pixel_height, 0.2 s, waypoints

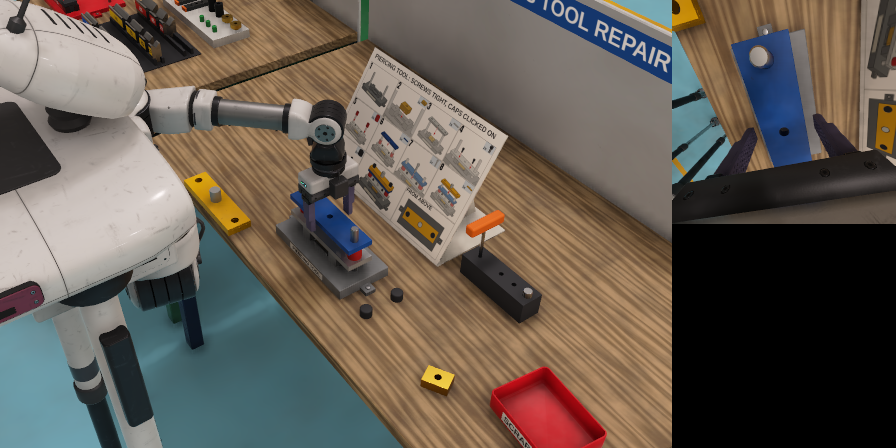R -20 1036 1202, 0 100 0, 82 0 57, 78. Base. Camera 1140, 0 66 75, 100 1 0

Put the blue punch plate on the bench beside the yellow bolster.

R329215104500500500460 B500500500
